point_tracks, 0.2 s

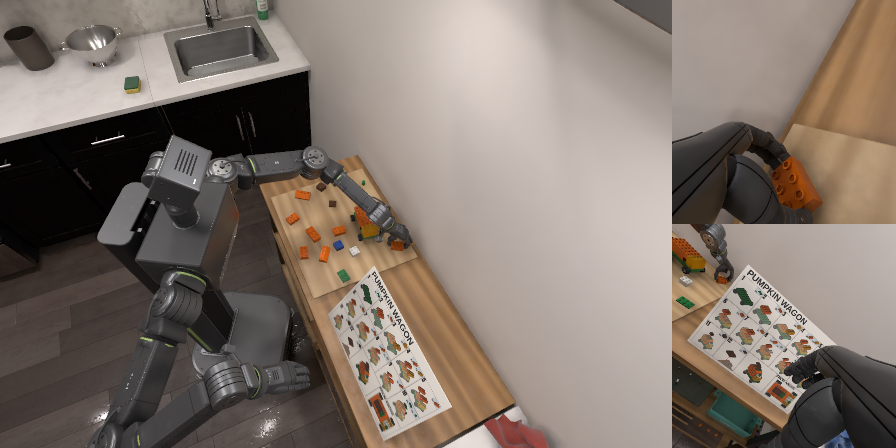R -124 363 856, -2 55 84, 94 -26 20, 81, tips 13 -10 103, 18 89 104, 3 90 105, -11 90 102, -24 88 86. L 241 82 1415, -3 55 83, -100 -9 3, 45, tips 13 -10 104, 20 -68 105, 5 -68 105, -8 -34 55, -18 -33 50. Base. Camera 2068, 2 -55 -83
0: (276.8, 365.5, 0.755)
1: (261.6, 384.1, 0.846)
2: (302.9, 369.2, 0.865)
3: (0.013, -0.010, 0.103)
4: (0.018, 0.089, 0.104)
5: (0.003, 0.090, 0.105)
6: (-0.011, 0.090, 0.102)
7: (-0.024, 0.088, 0.086)
10: (402.2, 227.2, 1.315)
11: (388.3, 243.1, 1.416)
12: (404.9, 244.6, 1.414)
13: (0.013, -0.010, 0.104)
14: (0.020, -0.068, 0.105)
15: (0.005, -0.068, 0.105)
16: (-0.008, -0.034, 0.055)
17: (-0.018, -0.033, 0.050)
base: (0.000, 0.000, 0.000)

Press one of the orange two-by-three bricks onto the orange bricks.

0: (276.9, 365.5, 0.755)
1: (261.7, 384.1, 0.846)
2: (303.0, 369.3, 0.866)
10: (402.1, 227.3, 1.315)
11: (390.2, 243.3, 1.415)
12: (403.0, 244.4, 1.414)
13: (0.013, -0.021, 0.103)
14: (0.020, -0.065, 0.105)
15: (0.005, -0.065, 0.105)
16: (-0.008, -0.034, 0.054)
